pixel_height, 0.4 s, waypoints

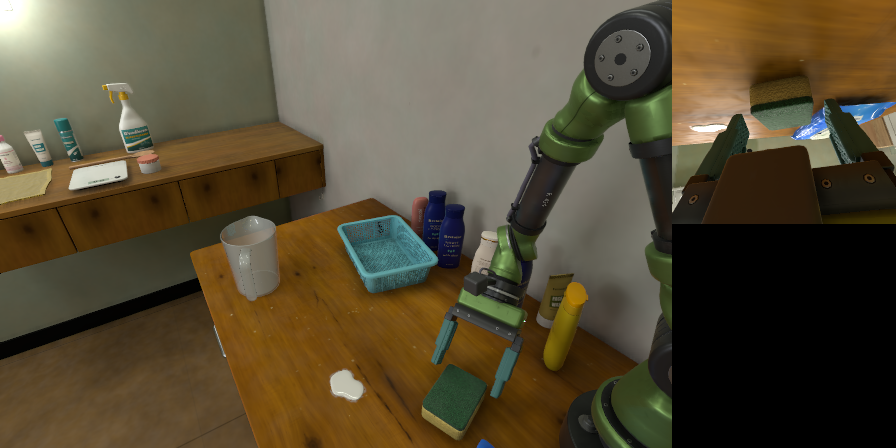R 180 486 372, -42 76 -49, 76 0 -65, 84. Camera 532, -3 49 87, 100 5 0

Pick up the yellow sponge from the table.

R464379026501500500500
